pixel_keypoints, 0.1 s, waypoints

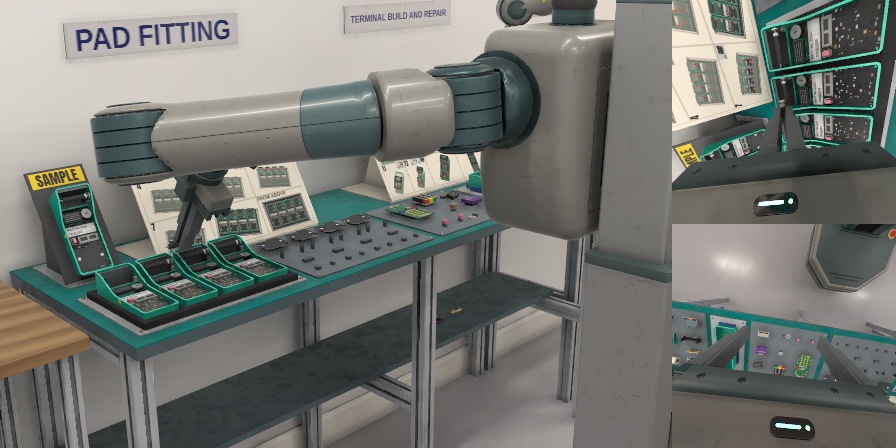R 382 -209 1862, 1 96 29, -72 21 -66, 128. L -285 31 1573, -34 71 62, 58 68 -45, 8. Base. Camera 572, -1 -95 -30

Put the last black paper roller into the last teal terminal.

R673276500689351500651365500 L342465480328539484322525482 B500500499
